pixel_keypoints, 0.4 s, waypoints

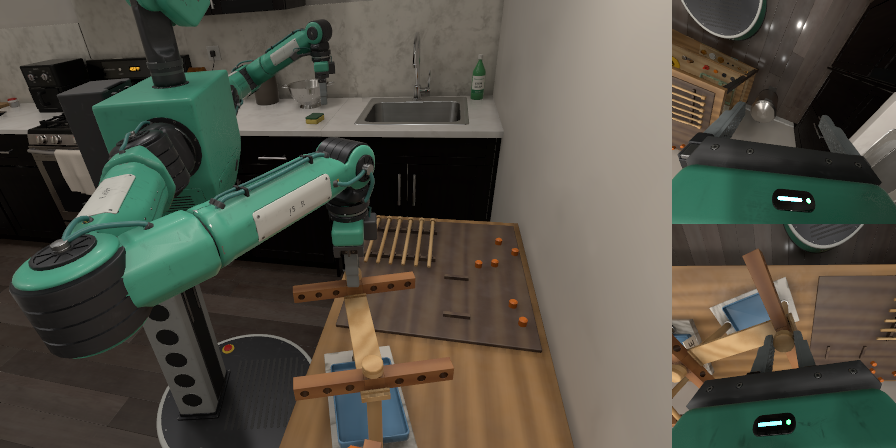R 31 87 717, 9 86 50, 7 -51 86, 29. L -41 -448 1428, 7 86 51, -1 -51 86, 110. Base. Camera 1504, -8 -86 -51

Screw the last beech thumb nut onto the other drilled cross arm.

R511484499511575524521569476 L484255500488303500487316500 B500500500
